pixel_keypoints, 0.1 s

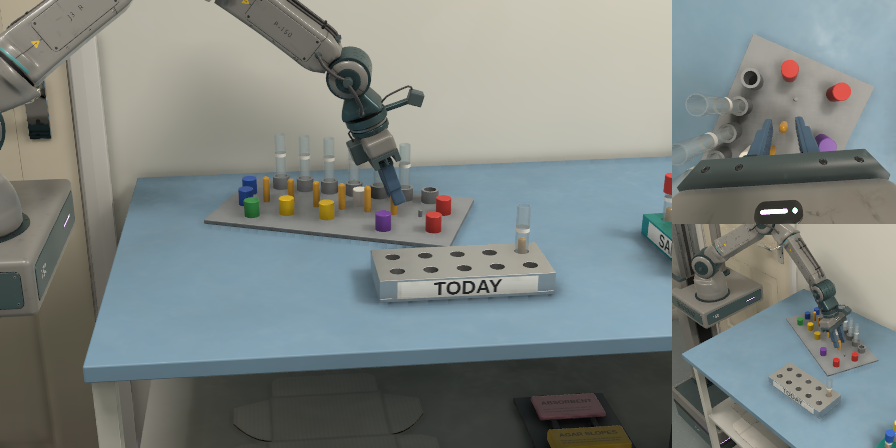R 98 -53 1714, 35 84 42, 20 37 -91, 32. Base. Camera 1492, -1 -93 -38

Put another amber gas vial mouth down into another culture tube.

R533358500555448494559457506 B500500500
